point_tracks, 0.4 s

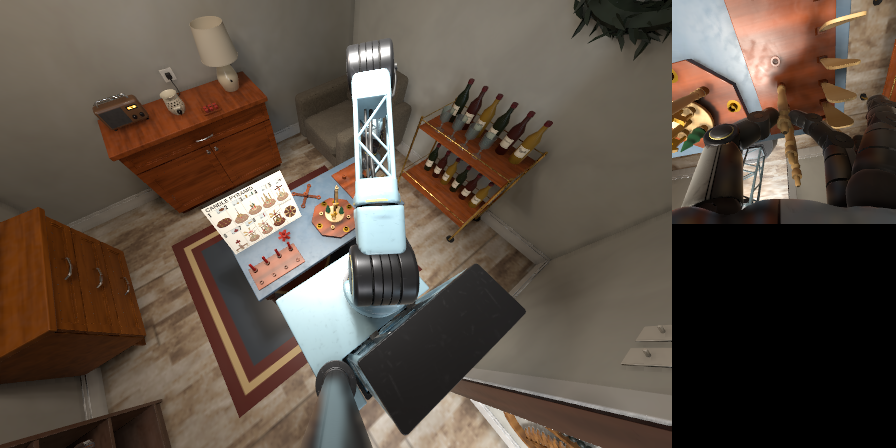R 176 -263 1261, 3 48 87, 93 -33 15, 11, tips 0 -18 175, 30 111 167, 0 16 177, -30 113 166. Camera 1150, 0 -49 -87
0: (368.4, 160.8, 1.156)
1: (363.8, 177.1, 1.259)
2: (368.8, 175.5, 1.263)
3: (0.000, -0.018, 0.175)
4: (0.030, 0.111, 0.167)
5: (0.000, 0.016, 0.177)
6: (-0.030, 0.113, 0.166)

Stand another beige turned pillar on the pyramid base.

0: (366.4, 160.2, 1.111)
1: (362.7, 176.8, 1.214)
2: (366.1, 175.7, 1.217)
3: (0.000, 0.006, 0.163)
4: (0.030, 0.098, 0.175)
5: (0.000, -0.022, 0.155)
6: (-0.030, 0.100, 0.174)
